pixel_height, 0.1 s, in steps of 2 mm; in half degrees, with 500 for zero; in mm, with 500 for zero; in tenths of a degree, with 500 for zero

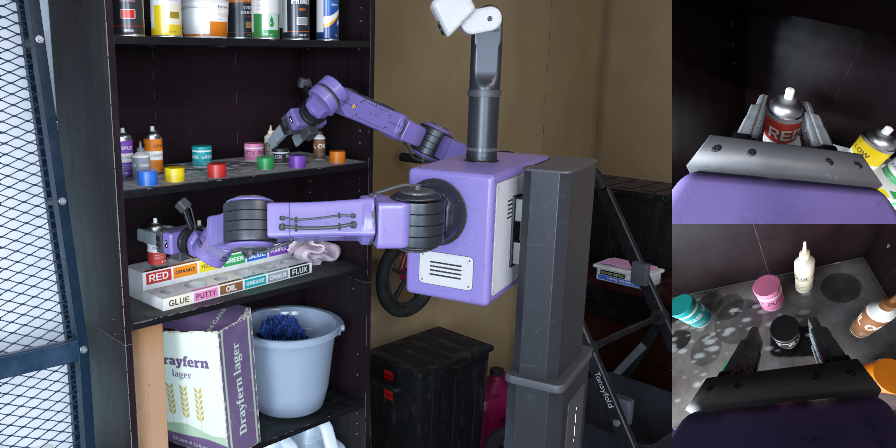R -128 210 1911, -53 58 62, 76 0 65, 66. L -428 403 1703, -80 -1 60, 60 0 80, 45. Base. Camera 1422, 0 22 98, 100 0 0

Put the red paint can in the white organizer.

R280145599500500500500 L144231509500500500490
